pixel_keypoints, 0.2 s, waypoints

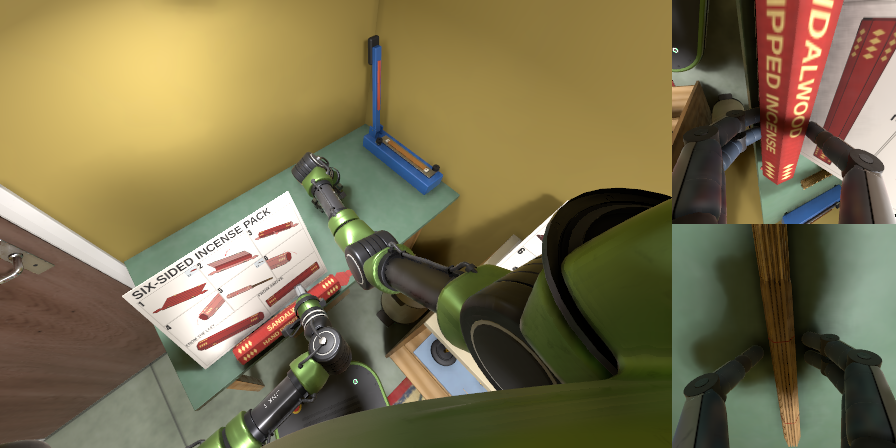R -27 -77 1016, 0 53 85, -71 59 -37, 43, tips 0 -32 146, 12 28 147, -12 29 147. L -74 222 808, -10 8 99, -57 -82 1, 44, tips 0 30 145, 12 -30 146, -12 -30 146. Base. Head -20 57. Camera 1661, 1 -53 -85

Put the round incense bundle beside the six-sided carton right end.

R491433499496459497486471503t500507499i500495499m500494499 L474627501468604501479624500t500491498i500508498m500508499 B500500500 E499500
